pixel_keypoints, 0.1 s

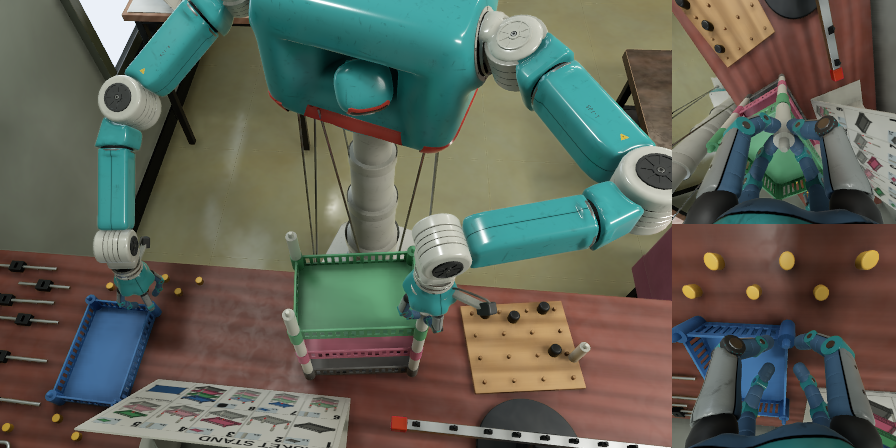R -447 174 1207, -3 60 80, 62 63 -46, 35, tips 0 -24 123, 24 0 123, 0 25 123, -25 0 123. L 150 147 866, 4 55 84, 26 80 -54, 14, tips 0 13 121, 14 0 120, 0 -14 121, -14 0 120. Base. Camera 1168, -6 -53 -85

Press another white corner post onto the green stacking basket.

R295569500304598500315622500t500500500i500500500m500500499r500500500 L593587514589641518585625509t500472476i461500463m500539461r538500462
